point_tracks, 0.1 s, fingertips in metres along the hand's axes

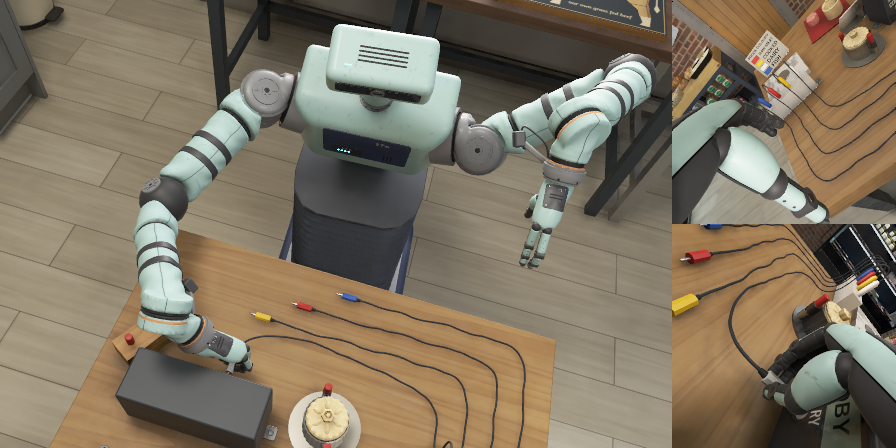R -186 250 1097, -9 55 83, 96 27 -8, 7, tips 13 29 104, 20 48 105, 5 48 105. L 324 22 1028, -9 55 83, 21 -81 55, 81, tips 13 10 103, 18 -89 104, 3 -90 105. Base. Camera 1110, 9 -55 -83
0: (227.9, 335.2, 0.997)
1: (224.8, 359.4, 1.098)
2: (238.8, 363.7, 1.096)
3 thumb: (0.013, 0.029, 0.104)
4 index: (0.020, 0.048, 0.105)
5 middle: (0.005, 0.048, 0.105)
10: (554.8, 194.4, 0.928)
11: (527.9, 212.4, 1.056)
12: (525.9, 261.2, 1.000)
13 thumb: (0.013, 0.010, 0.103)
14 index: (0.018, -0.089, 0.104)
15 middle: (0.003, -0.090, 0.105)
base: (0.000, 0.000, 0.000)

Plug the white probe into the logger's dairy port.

0: (226.5, 339.7, 0.992)
1: (225.0, 364.2, 1.093)
2: (235.6, 367.5, 1.091)
3 thumb: (0.019, 0.069, 0.078)
4 index: (0.015, 0.027, 0.094)
5 middle: (0.004, 0.029, 0.092)
10: (554.8, 194.2, 0.928)
11: (527.9, 212.2, 1.056)
12: (525.8, 260.9, 1.000)
